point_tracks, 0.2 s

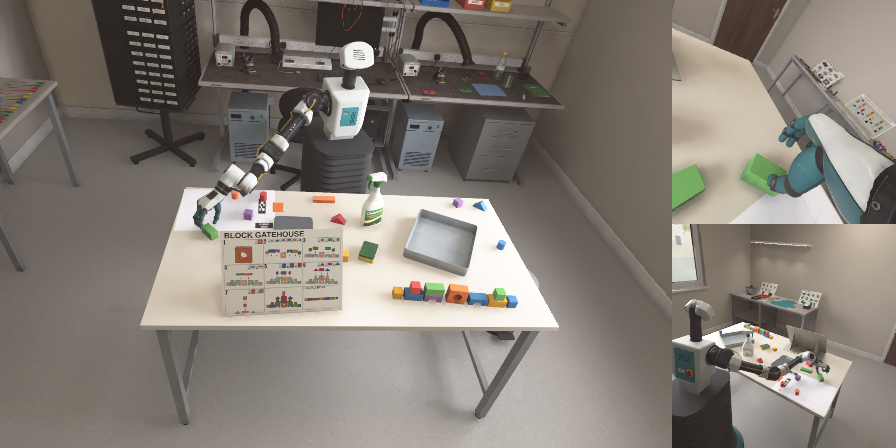R -523 -4 1789, -26 84 47, -64 21 -73, 52, tips 15 13 125, 24 80 126, 6 80 126, -10 40 66, -21 39 60. Base. Camera 1256, 10 -77 -63
0: (210.2, 196.3, 1.732)
1: (214.0, 220.2, 1.815)
2: (198.8, 223.9, 1.762)
3: (0.015, 0.013, 0.125)
4: (0.024, 0.080, 0.126)
5: (0.006, 0.080, 0.126)
6: (-0.010, 0.040, 0.066)
7: (-0.021, 0.039, 0.060)
base: (0.000, 0.000, 0.000)

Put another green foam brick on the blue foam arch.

0: (210.1, 196.3, 1.731)
1: (213.9, 220.2, 1.814)
2: (198.6, 223.9, 1.762)
7: (-0.021, 0.039, 0.059)
